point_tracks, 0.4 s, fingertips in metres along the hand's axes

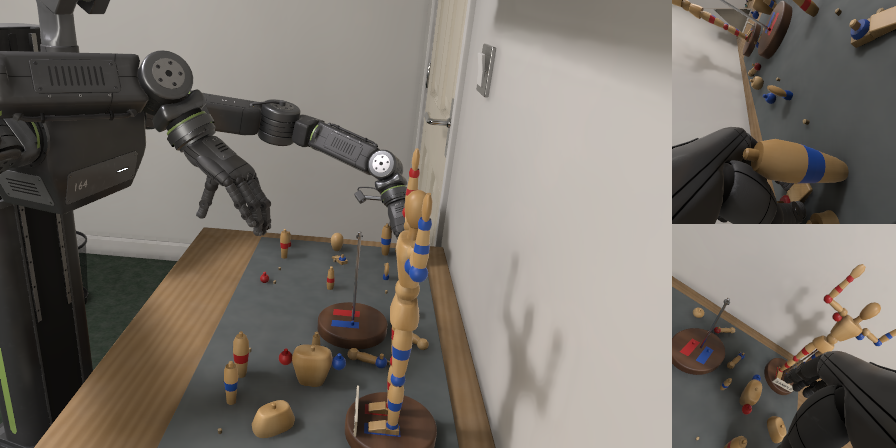R -145 -8 784, -6 92 38, 94 18 -29, 81, tips 13 -10 103, 18 89 104, 3 90 105, -11 90 102, -24 88 86. L 161 65 1239, 32 87 37, -4 -38 92, 5, tips 13 -26 104, 14 -50 105, 5 -37 55, -8 -35 49, -18 -35 44. Base. Camera 538, 6 -92 -38
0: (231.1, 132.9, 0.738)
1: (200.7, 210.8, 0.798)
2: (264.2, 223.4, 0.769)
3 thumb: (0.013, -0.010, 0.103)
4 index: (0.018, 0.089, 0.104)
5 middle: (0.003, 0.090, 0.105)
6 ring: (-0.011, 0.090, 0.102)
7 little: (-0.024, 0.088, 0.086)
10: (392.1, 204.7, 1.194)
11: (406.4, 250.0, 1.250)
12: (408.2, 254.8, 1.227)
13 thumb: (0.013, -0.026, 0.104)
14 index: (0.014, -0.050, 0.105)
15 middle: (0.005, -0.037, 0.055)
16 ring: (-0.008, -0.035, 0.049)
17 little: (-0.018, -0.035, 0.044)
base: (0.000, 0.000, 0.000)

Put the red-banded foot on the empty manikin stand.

0: (231.0, 132.9, 0.738)
1: (200.6, 210.8, 0.798)
2: (264.2, 223.3, 0.769)
10: (394.5, 198.4, 1.179)
11: (408.8, 244.8, 1.234)
12: (410.7, 248.6, 1.216)
13 thumb: (0.013, -0.031, 0.103)
14 index: (0.014, -0.045, 0.104)
16 ring: (-0.008, -0.036, 0.048)
17 little: (-0.018, -0.035, 0.045)
